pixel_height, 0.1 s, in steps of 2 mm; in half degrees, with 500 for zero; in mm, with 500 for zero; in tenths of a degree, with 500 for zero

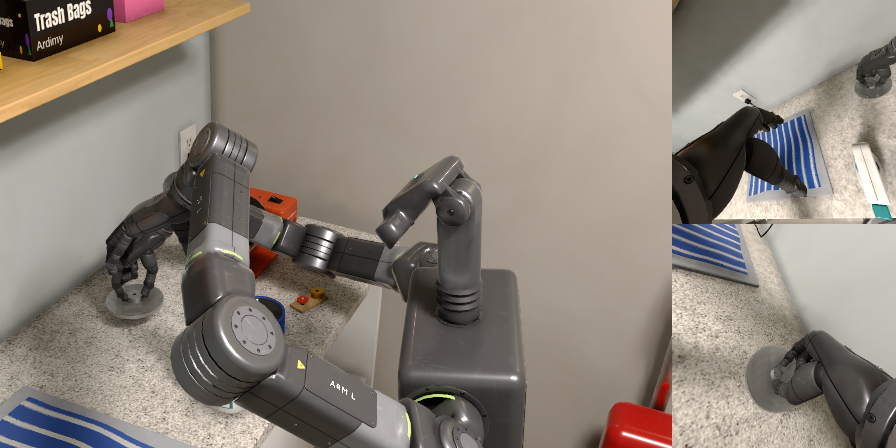R -343 885 1307, 0 100 0, -91 0 -42, 12, tips 15 28 124, 15 66 125, 7 44 64, -10 40 57, -21 41 52. L -226 632 1009, 0 100 0, 99 0 -15, 96, tips 15 12 123, 21 -106 124, 4 -106 125, -13 -107 122, -28 -104 102. Base. Camera 1831, 3 48 88, 100 -5 0

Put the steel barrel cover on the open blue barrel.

R153285487500484500488t501515496i502485495m500501499r500500500l500501499 L158264600 B500500500
